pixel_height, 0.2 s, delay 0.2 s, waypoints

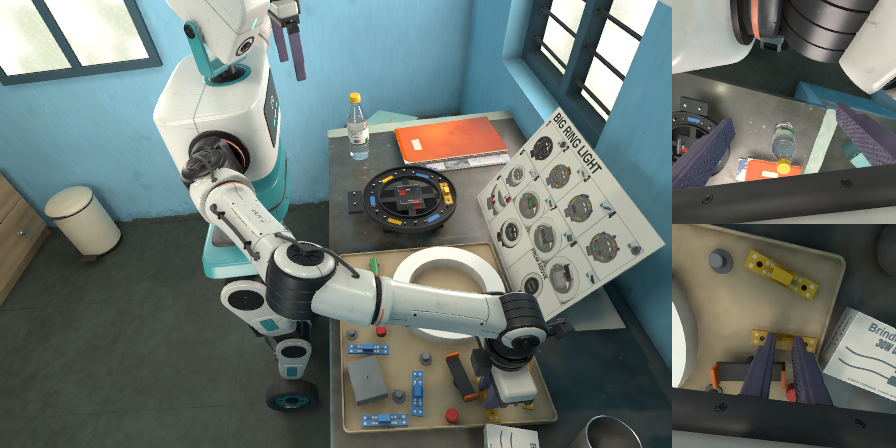R 191 763 283, 0 100 0, 7 0 -100, 21. L -169 447 1037, 0 100 0, -41 0 91, 128. Base. Camera 789, -8 71 70, 99 11 0

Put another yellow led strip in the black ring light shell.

R489389043500501500479 L291065342 B499500500
